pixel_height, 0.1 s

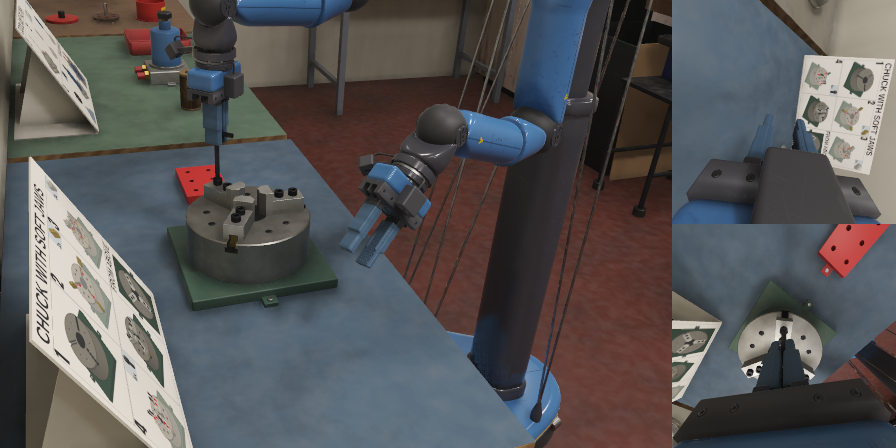R -177 467 1127, 0 100 0, 37 0 93, 7. L 65 519 858, -52 64 -56, -67 -72 -19, 30. Base. Camera 685, 3 49 87, 100 -6 0

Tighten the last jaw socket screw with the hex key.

R216135217500554500493 L358250166 B500500500
